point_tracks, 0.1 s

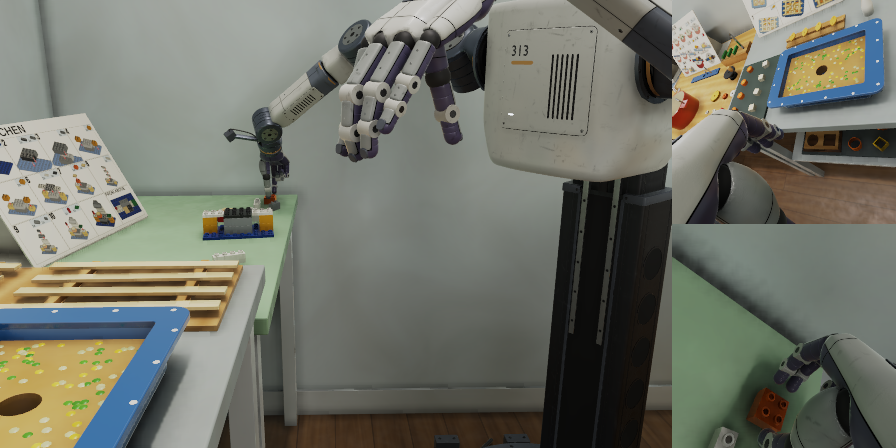R -186 -92 1690, 1 96 27, 3 -27 96, 43, tips 15 18 124, 24 76 125, 6 76 125, -10 40 66, -21 39 60. L 59 -76 521, 1 96 27, 82 -16 55, 96, tips 15 12 123, 21 -106 124, 4 -106 125, -13 -107 122, -28 -104 102. Base. Camera 1150, -1 -96 -26
0: (267.0, 147.8, 1.658)
1: (267.4, 192.8, 1.659)
2: (270.3, 188.0, 1.720)
3: (0.015, 0.018, 0.124)
4: (0.024, 0.076, 0.125)
5: (0.006, 0.076, 0.125)
6: (-0.010, 0.040, 0.066)
7: (-0.021, 0.039, 0.060)
10: (406.2, -12.3, 0.489)
11: (450.8, 130.6, 0.553)
12: (349.4, 141.4, 0.489)
13: (0.015, 0.012, 0.123)
14: (0.021, -0.106, 0.124)
15: (0.004, -0.106, 0.125)
16: (-0.013, -0.107, 0.122)
17: (-0.028, -0.104, 0.102)
base: (0.000, 0.000, 0.000)

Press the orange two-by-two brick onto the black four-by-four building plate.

0: (267.2, 151.4, 1.661)
1: (267.7, 196.1, 1.665)
2: (270.3, 191.7, 1.720)
3: (0.015, 0.020, 0.124)
4: (0.024, 0.072, 0.125)
5: (0.006, 0.071, 0.125)
6: (-0.011, 0.040, 0.066)
10: (406.2, -12.3, 0.489)
11: (450.8, 130.6, 0.553)
12: (349.3, 141.4, 0.489)
